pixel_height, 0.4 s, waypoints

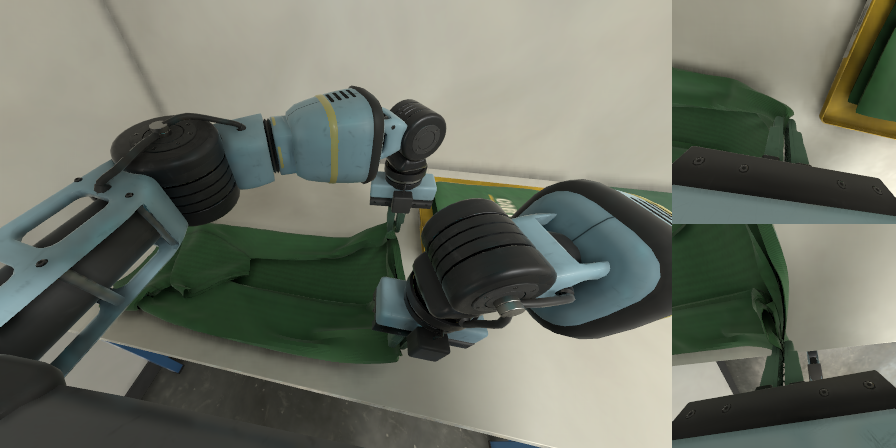R 92 354 109, -10 99 1, 98 10 -15, 4. L 125 351 337, 5 100 0, 99 -5 -15, 5. Base. Head 9 46. Camera 459, 0 72 70, 100 0 0

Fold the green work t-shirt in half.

R381318158501500506501 L381204161498500491499 B500500500
